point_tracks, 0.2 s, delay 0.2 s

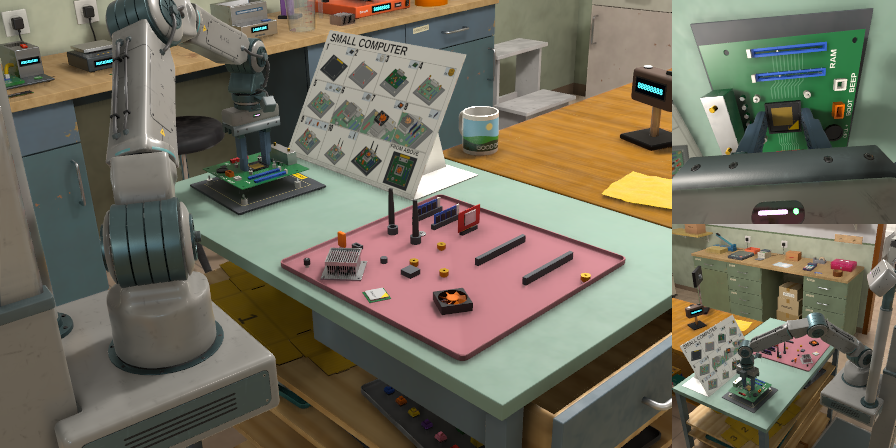R -170 -130 1694, 5 91 41, -80 28 -53, 42. Base. Camera 626, -6 -91 -41
0: (248.8, 105.5, 1.644)
1: (266.6, 157.5, 1.710)
2: (241.3, 164.7, 1.677)
base: (0.000, 0.000, 0.000)

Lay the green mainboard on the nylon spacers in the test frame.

0: (249.2, 108.3, 1.646)
1: (266.4, 160.3, 1.711)
2: (242.1, 167.1, 1.680)
